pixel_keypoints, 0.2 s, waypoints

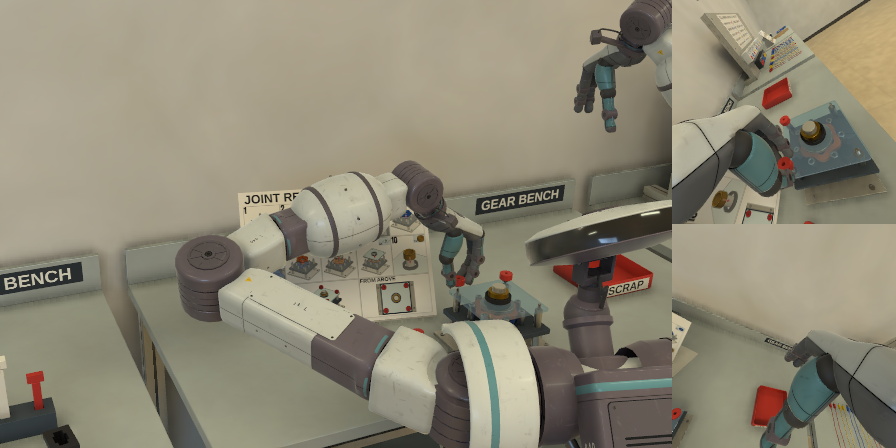R 540 -228 1834, -2 92 40, -14 -40 91, 119, tips 21 -13 152, 30 130 154, 6 130 155. L 255 109 1837, -1 91 41, -78 25 -57, 19, tips 22 -37 153, 34 -75 155, 9 -77 154. Base. Camera 959, 2 -92 -39

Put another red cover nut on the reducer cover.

R765250500m500500500 L624498504617580503625576498t501488496i499507498m500505498 B500500500
